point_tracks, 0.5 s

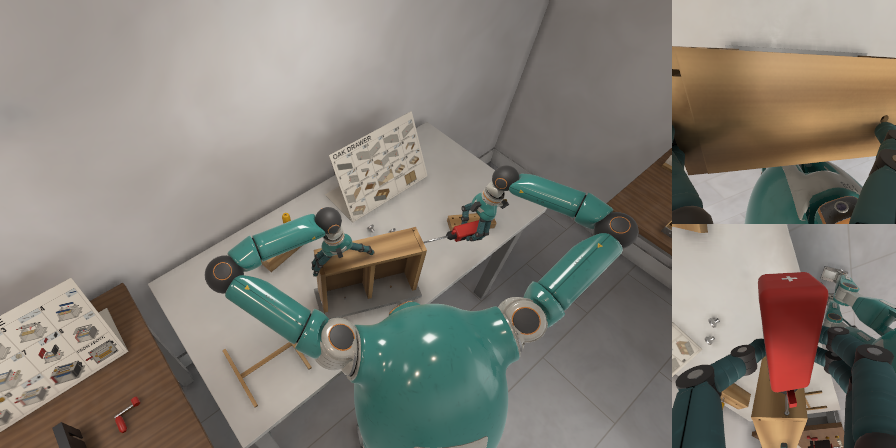R 426 17 1390, -22 62 75, 33 77 -55, 35, tips 0 -22 142, 12 29 147, -12 29 147. L 23 119 1335, 18 55 82, 95 -31 0, 126, tips 0 92 134, 12 -91 135, -12 -92 135. Base. Camera 1403, -2 -60 -80
0: (484.9, 203.8, 1.300)
1: (462.8, 221.7, 1.405)
2: (471.1, 234.8, 1.375)
3: (0.000, -0.022, 0.142)
4: (0.012, 0.029, 0.147)
5: (-0.012, 0.029, 0.147)
10: (335.2, 241.6, 1.237)
11: (364.7, 254.0, 1.334)
12: (320.0, 268.8, 1.335)
13: (0.000, 0.092, 0.134)
14: (0.012, -0.091, 0.135)
15: (-0.012, -0.092, 0.135)
base: (0.000, 0.000, 0.000)

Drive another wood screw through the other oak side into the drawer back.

0: (481.4, 203.9, 1.298)
1: (460.4, 224.1, 1.398)
2: (466.5, 233.6, 1.375)
3: (0.000, 0.016, 0.120)
4: (0.012, -0.010, 0.130)
5: (-0.012, -0.010, 0.130)
10: (337.9, 242.7, 1.245)
11: (365.0, 256.6, 1.345)
12: (320.2, 270.0, 1.338)
13: (0.000, 0.079, 0.143)
14: (0.012, -0.083, 0.140)
15: (-0.012, -0.084, 0.140)
